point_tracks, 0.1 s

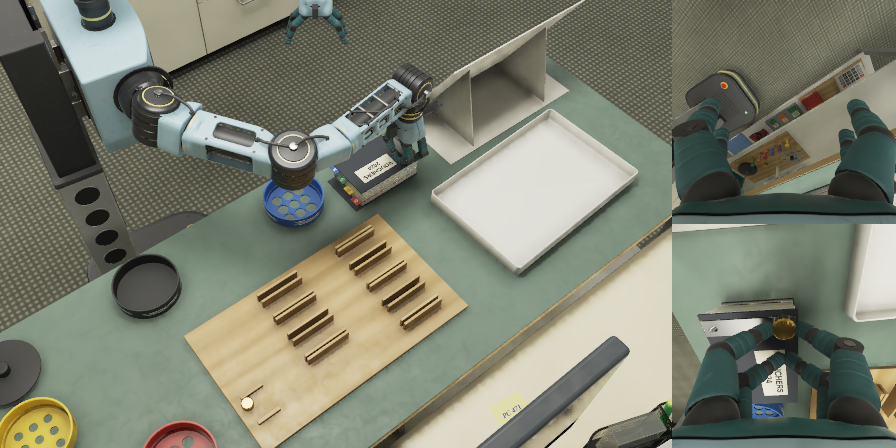R 156 -158 1608, 0 58 81, 56 67 -48, 18, tips 19 -17 130, 19 18 131, -19 6 127, -19 -5 127. L -51 -485 1807, 0 57 82, 100 0 1, 112, tips 19 72 127, 19 -72 127, -19 -72 127, -19 73 127. Base. Camera 1297, 0 -58 -81
0: (407.1, 117.6, 1.511)
1: (397.7, 149.1, 1.617)
2: (407.8, 159.6, 1.599)
3: (0.019, -0.017, 0.130)
4: (0.019, 0.018, 0.131)
5: (-0.019, 0.006, 0.127)
6: (-0.019, -0.005, 0.127)
10: (314.3, -3.9, 1.709)
11: (340.8, 35.1, 1.807)
12: (289.8, 35.2, 1.806)
13: (0.019, 0.072, 0.127)
14: (0.019, -0.072, 0.127)
15: (-0.019, -0.072, 0.127)
16: (-0.019, 0.073, 0.127)
base: (0.000, 0.000, 0.000)

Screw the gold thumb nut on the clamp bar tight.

0: (405.2, 114.0, 1.517)
1: (400.8, 147.0, 1.621)
2: (401.1, 154.6, 1.608)
3: (0.019, -0.004, 0.126)
4: (0.019, -0.003, 0.122)
5: (-0.019, -0.002, 0.123)
6: (-0.019, 0.003, 0.123)
10: (314.4, -3.9, 1.709)
11: (340.9, 35.1, 1.808)
12: (289.9, 35.2, 1.807)
13: (0.019, 0.073, 0.127)
14: (0.019, -0.073, 0.127)
